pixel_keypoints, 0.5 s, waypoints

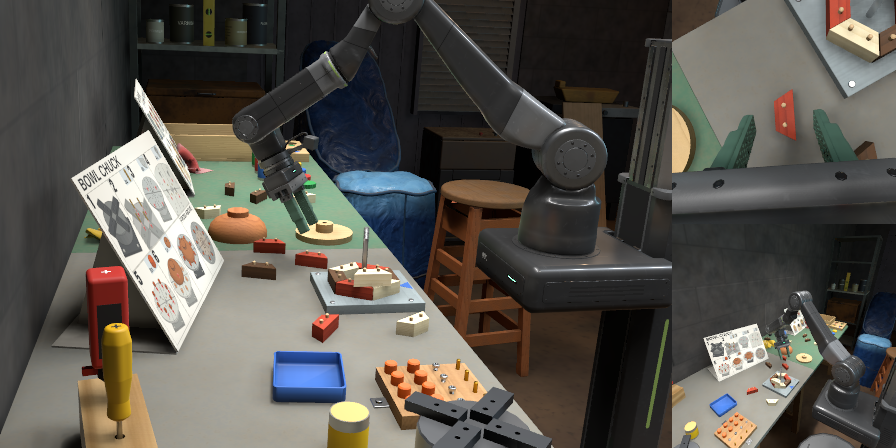R -58 -2 1547, 44 89 14, -23 26 -94, 56. Base. Camera 527, 5 -96 -28

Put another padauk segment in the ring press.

R451468511481539508472553513 B500500500
